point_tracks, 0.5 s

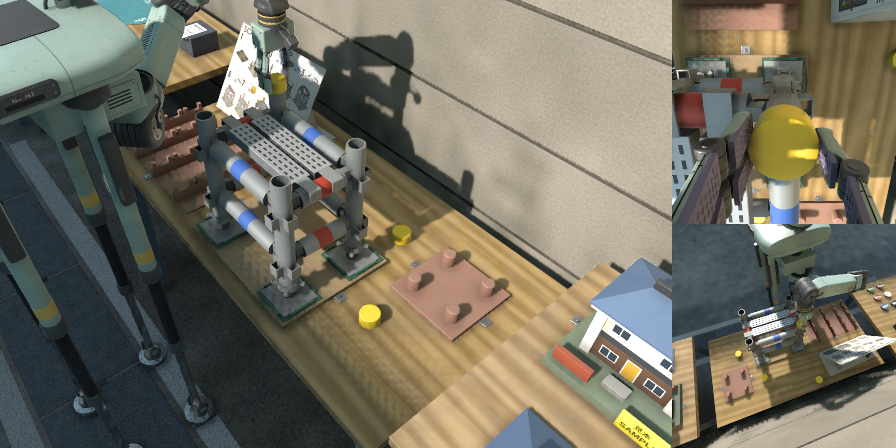R -145 -348 1365, -2 71 71, 78 -43 45, 49. Base. Camera 1770, 0 -72 -69
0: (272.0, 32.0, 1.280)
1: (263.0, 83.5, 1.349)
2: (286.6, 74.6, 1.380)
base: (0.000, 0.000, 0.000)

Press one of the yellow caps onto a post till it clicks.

0: (271.8, 40.5, 1.297)
1: (265.3, 91.0, 1.367)
2: (285.5, 83.2, 1.394)
